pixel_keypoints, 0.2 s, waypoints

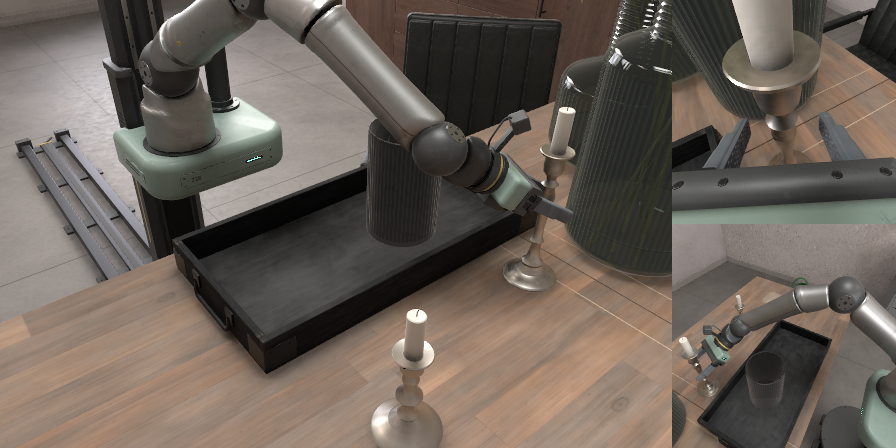R 337 -36 917, 85 31 42, 19 56 -81, 72. Camera 648, -1 -82 -57

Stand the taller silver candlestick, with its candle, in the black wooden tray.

R655425499709459469715469532
